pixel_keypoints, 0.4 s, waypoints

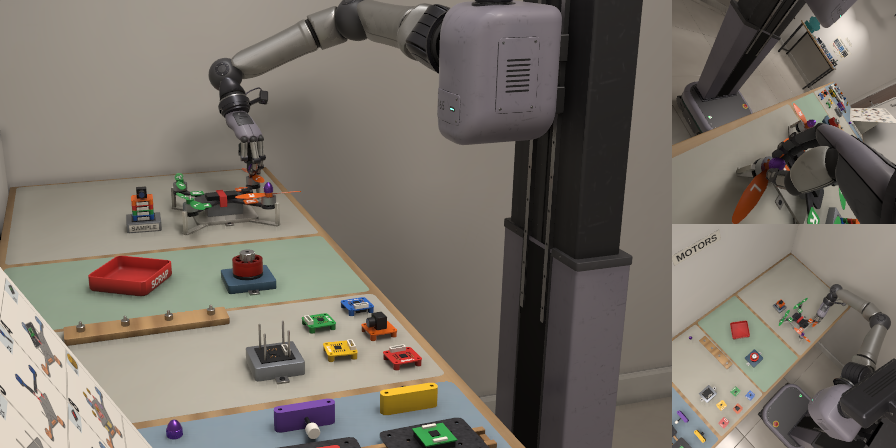R -170 -115 1810, 0 95 32, 47 28 -83, 11, tips 12 28 104, 19 52 105, 6 52 105, -8 34 52. Base. Camera 523, -1 -95 -31

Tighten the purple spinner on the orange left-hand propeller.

R414328500420414497414417502t502509497i499496499m499494498r500500497 B500500500
